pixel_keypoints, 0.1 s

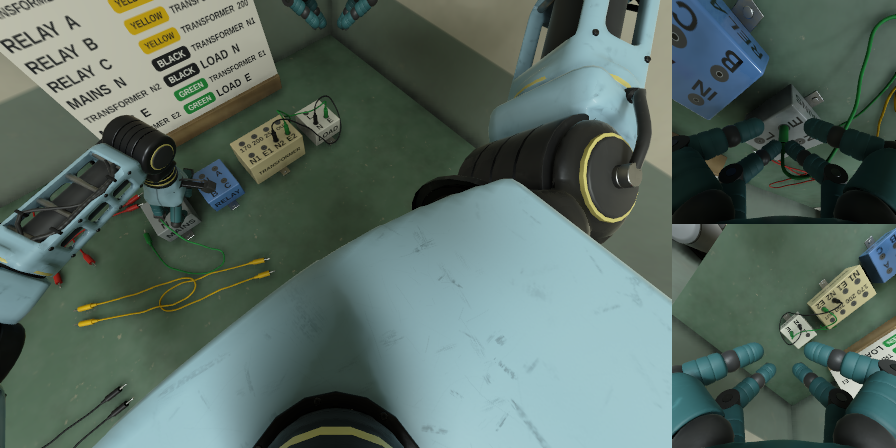R -8 -331 423, 1 38 93, -100 -4 2, 33, tips 19 -24 109, 19 24 109, -19 17 131, -19 -17 131. L -361 -42 579, -30 35 89, 1 93 -36, 32, tips 19 24 109, 19 -24 109, -19 -10 128, -19 8 128. Base. Head -40 68. Camera 597, 0 -38 -93

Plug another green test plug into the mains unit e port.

R492096503510205502479204503i500500500m500500500r500501499 L328434508342485509346459505t500500500i500500500m500492498r500507498 B500500500
